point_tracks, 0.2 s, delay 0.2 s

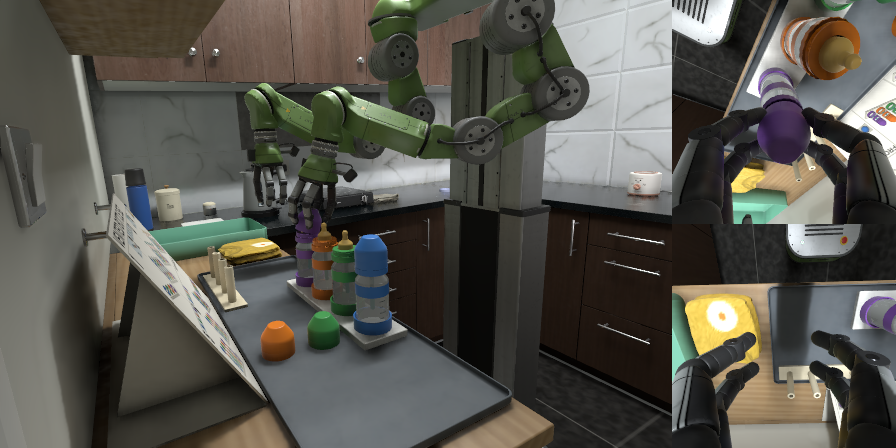R -177 -69 1066, 4 98 22, 48 17 -86, 56, tips 19 -36 147, 18 36 147, -18 36 147, -18 -37 147. L -61 -8 894, -22 96 20, -52 6 -85, 34, tips 19 24 146, 18 -25 146, -18 -25 145, -18 25 146. Base. Camera 354, -5 -97 -22
0: (266.1, 152.9, 1.040)
1: (265.3, 196.1, 1.099)
2: (274.6, 199.2, 1.033)
3: (0.019, -0.036, 0.147)
4: (0.018, 0.036, 0.147)
5: (-0.018, 0.036, 0.147)
6: (-0.018, -0.037, 0.147)
10: (319.4, 167.7, 0.870)
11: (301.4, 220.1, 0.871)
12: (315.1, 218.9, 0.916)
13: (0.019, 0.024, 0.146)
14: (0.018, -0.025, 0.146)
15: (-0.018, -0.025, 0.145)
16: (-0.018, 0.025, 0.146)
base: (0.000, 0.000, 0.000)

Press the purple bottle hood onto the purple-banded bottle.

0: (265.3, 153.4, 1.041)
1: (264.5, 196.6, 1.100)
2: (273.9, 199.7, 1.034)
10: (302.2, 172.2, 0.871)
11: (299.8, 226.6, 0.881)
12: (310.3, 223.0, 0.914)
13: (0.018, 0.006, 0.139)
14: (0.018, 0.003, 0.135)
15: (-0.018, 0.002, 0.134)
16: (-0.018, -0.003, 0.135)
